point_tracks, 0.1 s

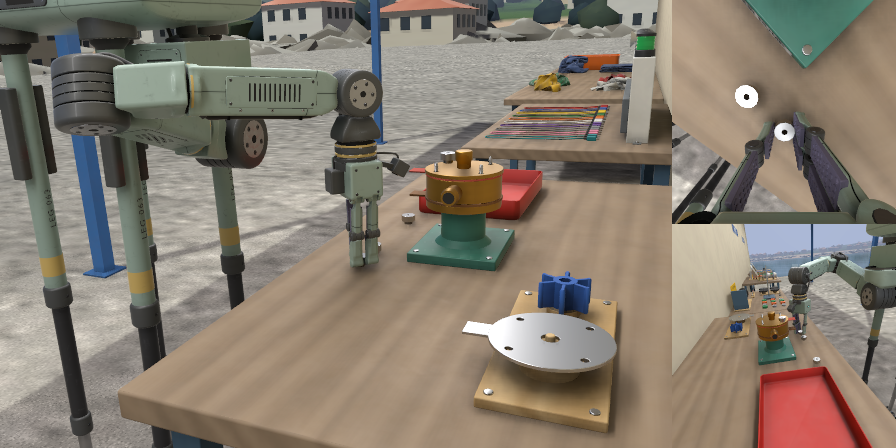R 37 42 992, 5 96 28, 34 25 -90, 23. Base. Camera 350, -5 -96 -29
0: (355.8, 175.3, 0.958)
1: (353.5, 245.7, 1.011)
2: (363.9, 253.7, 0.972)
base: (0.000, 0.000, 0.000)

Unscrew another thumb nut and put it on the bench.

0: (355.8, 175.3, 0.958)
1: (352.5, 244.8, 1.016)
2: (365.3, 254.7, 0.967)
